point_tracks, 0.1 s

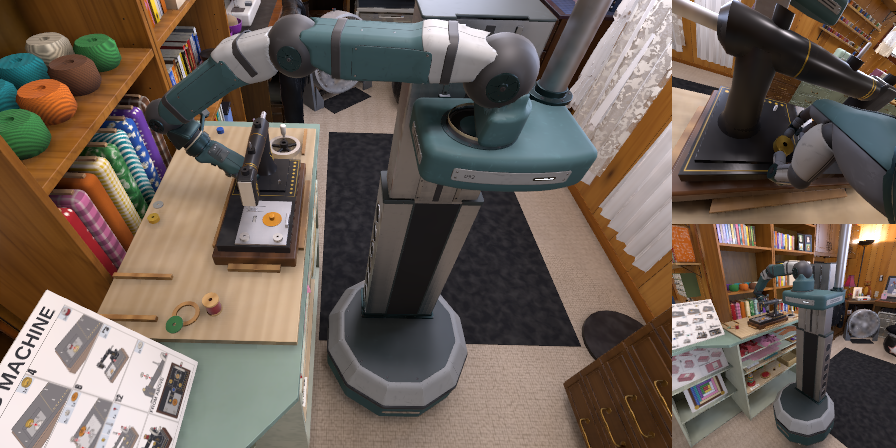R -234 -110 952, 16 48 86, 88 33 -35, 13, tips 17 27 107, 17 65 108, 6 45 62. Base. Camera 1606, 2 -66 -75
0: (224.3, 150.1, 0.848)
1: (239.0, 178.4, 0.958)
2: (249.0, 182.1, 0.946)
3: (0.017, 0.027, 0.107)
4: (0.017, 0.065, 0.108)
5: (0.006, 0.045, 0.062)
base: (0.000, 0.000, 0.000)

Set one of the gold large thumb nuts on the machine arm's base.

0: (224.6, 151.4, 0.851)
1: (241.1, 180.2, 0.958)
2: (247.3, 182.5, 0.951)
3: (0.016, 0.031, 0.104)
4: (0.018, 0.059, 0.105)
5: (0.006, 0.045, 0.063)
